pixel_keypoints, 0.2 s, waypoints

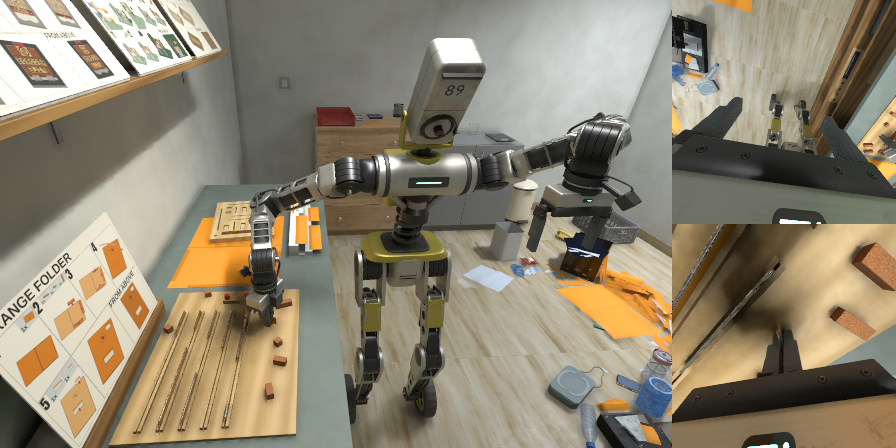R -193 277 1033, -1 88 48, 43 -43 79, 3. L 453 40 730, -2 88 48, -99 3 -10, 110. Base. Camera 1603, 2 -88 -48

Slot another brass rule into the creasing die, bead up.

R429592501429648496435637504 L742446500 B499500500
